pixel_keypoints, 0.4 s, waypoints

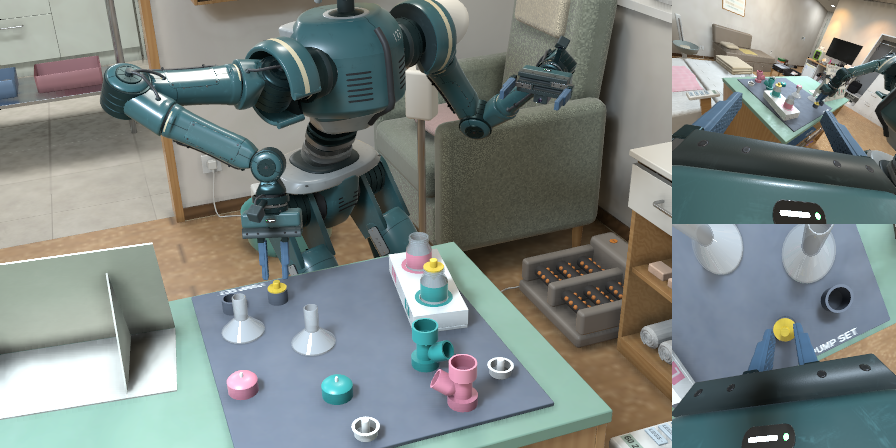R -116 93 1624, 5 98 20, -100 4 5, 27. L 417 -269 1815, -49 49 -72, -87 -26 42, 110. Base. Camera 1673, -6 -89 -46

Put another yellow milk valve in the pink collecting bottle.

R436490505 L709282500 B500500500
